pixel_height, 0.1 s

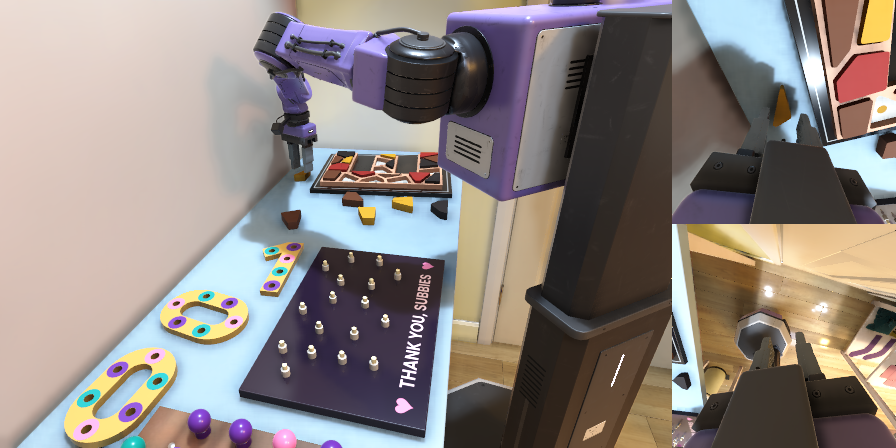R 558 330 1091, 0 100 0, 99 0 16, 33. L -121 430 1121, 0 100 0, 74 0 -67, 41. Base. Camera 473, -3 49 87, 100 6 0

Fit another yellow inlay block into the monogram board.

R555119143 L301166039500500500500 B500500500
